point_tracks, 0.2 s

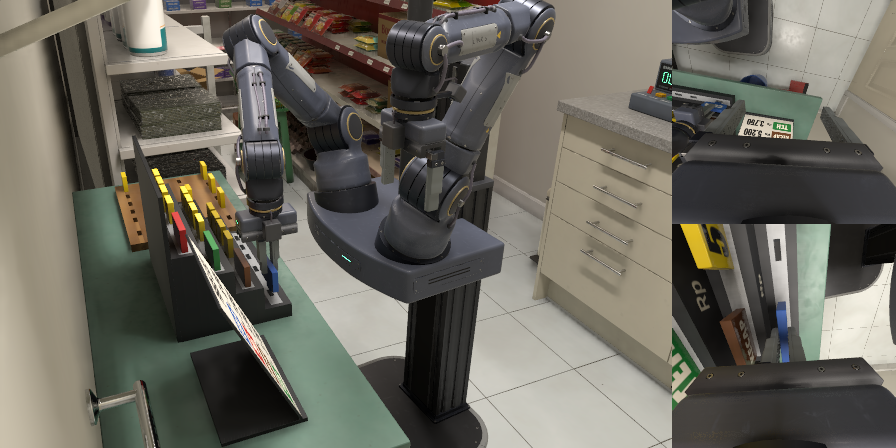R -134 83 1236, 0 89 45, 92 -18 35, 11. L 116 -56 990, 0 89 45, 49 39 -78, 110. Base. Camera 724, 0 -89 -45
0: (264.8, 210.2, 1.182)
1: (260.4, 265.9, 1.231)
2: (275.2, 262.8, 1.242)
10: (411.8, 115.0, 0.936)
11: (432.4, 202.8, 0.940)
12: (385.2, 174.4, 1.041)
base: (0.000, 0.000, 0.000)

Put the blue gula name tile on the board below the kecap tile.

0: (264.5, 210.0, 1.182)
1: (262.7, 265.2, 1.233)
2: (272.3, 263.2, 1.240)
10: (411.9, 115.0, 0.936)
11: (432.4, 202.9, 0.940)
12: (385.2, 174.4, 1.041)
